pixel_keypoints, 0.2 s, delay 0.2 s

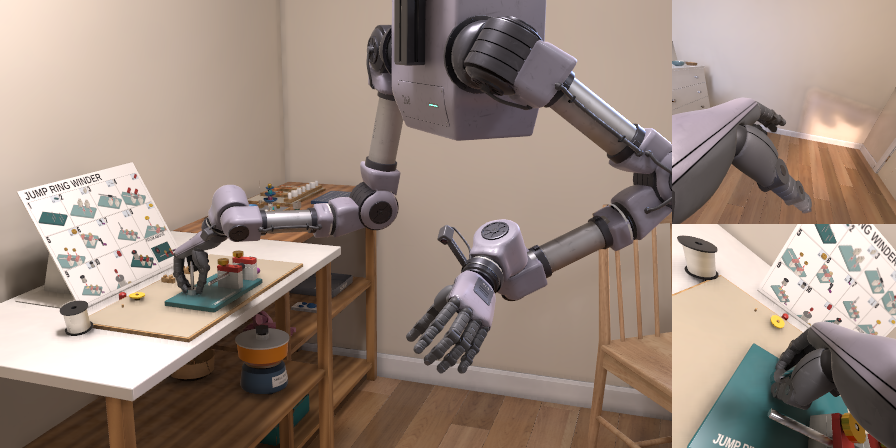R -326 144 1856, 2 97 23, -90 -9 43, 17, tips 15 30 124, 22 62 125, 5 62 125, -12 41 57, -28 39 52. L 122 173 1192, -69 72 0, -7 -6 100, 96, tips 15 12 123, 26 -105 124, 5 -106 125, -16 -106 122, -40 -102 103. Base. Camera 619, -2 -97 -24

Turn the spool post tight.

R354516500356595500357590502t503523492i499488496m500487495r500501499l500500500 L639587500576664500589688501 B500500500
